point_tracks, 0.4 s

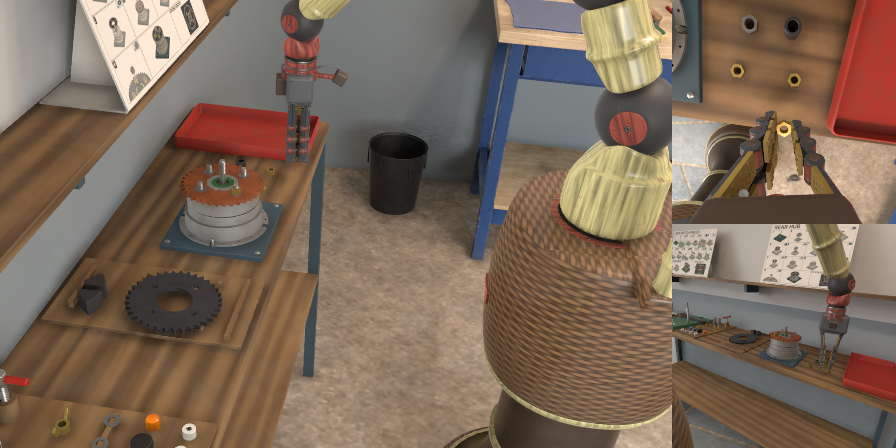R -81 -154 1585, -6 84 54, -5 -54 84, 16. Base. Camera 800, 6 -84 -54
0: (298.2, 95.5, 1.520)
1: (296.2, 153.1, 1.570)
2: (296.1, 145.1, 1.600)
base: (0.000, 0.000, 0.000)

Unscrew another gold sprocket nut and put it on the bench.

0: (301.6, 110.9, 1.553)
1: (298.4, 165.8, 1.606)
2: (300.8, 159.1, 1.632)
